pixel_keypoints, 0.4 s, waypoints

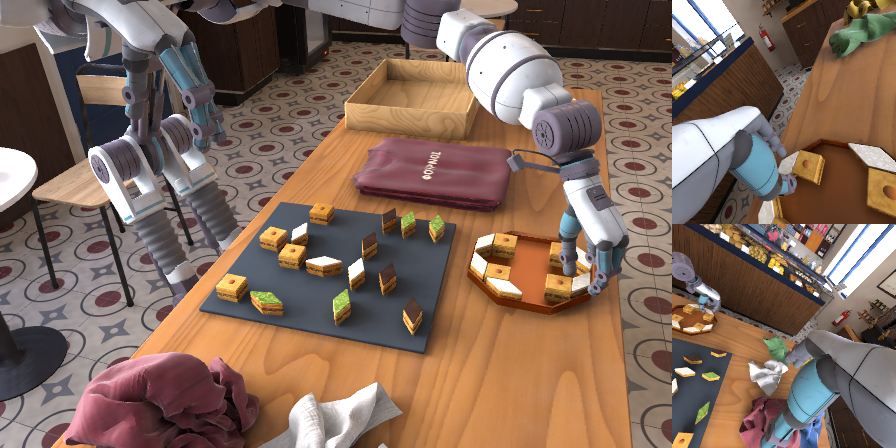R -198 -127 668, 5 84 54, 79 30 -53, 119, tips 21 -14 152, 30 130 154, 6 130 155. L 421 88 952, 5 83 55, -41 -48 77, 19, tips 21 -31 154, 22 -86 155, 9 -54 88. Base. Camera 652, -5 -84 -54

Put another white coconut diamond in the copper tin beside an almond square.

R312185500 L744466490721546493740567489t500502500i500499500m500500504 B500500500
